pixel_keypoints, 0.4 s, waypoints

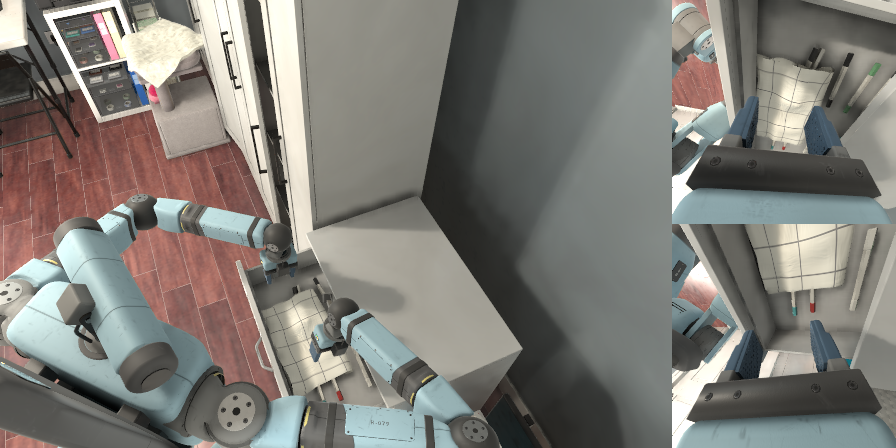R -24 328 1289, -25 67 70, 89 -13 44, 60. L -165 144 1445, -6 63 78, 92 -26 29, 58. Camera 2162, -1 -61 -79

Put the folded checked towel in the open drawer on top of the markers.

R501650500 L440523481454554482428566482
